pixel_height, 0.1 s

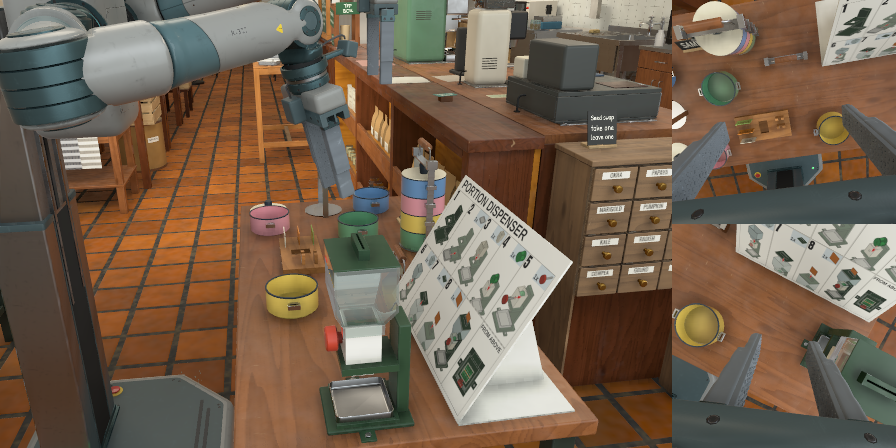R -4 293 912, 23 97 11, 46 -1 -89, 51. L 87 166 1265, 0 100 0, 13 0 -99, 128. Base. Camera 624, -1 37 93, 100 2 0

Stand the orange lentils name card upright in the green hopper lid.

R327180313500480501495 L378073458500500500500 B500500500
